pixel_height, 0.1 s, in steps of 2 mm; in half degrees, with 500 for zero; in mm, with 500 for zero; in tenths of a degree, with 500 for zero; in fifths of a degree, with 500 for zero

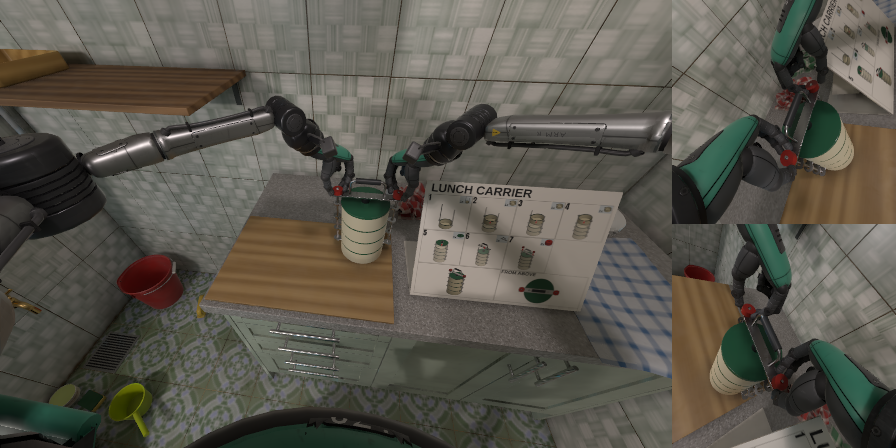R 152 362 470, 0 100 0, -51 0 86, 23, tips 15 28 124, 23 66 125, 6 65 125, -10 40 66, -21 39 60. L 3 364 490, 1 100 -1, -78 0 -62, 21, tips 15 -28 124, 24 -64 126, 7 -65 125, -10 -40 66, -22 -39 59. Base. Head 8 45. Camera 1506, 0 71 71, 100 0 0

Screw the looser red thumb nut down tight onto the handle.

R398191572500500500495t500506500i500498500m500499500r500500500l499500500 L336187571500500500483t501489497i499506498m499505498r500500498l501500498 B500500500
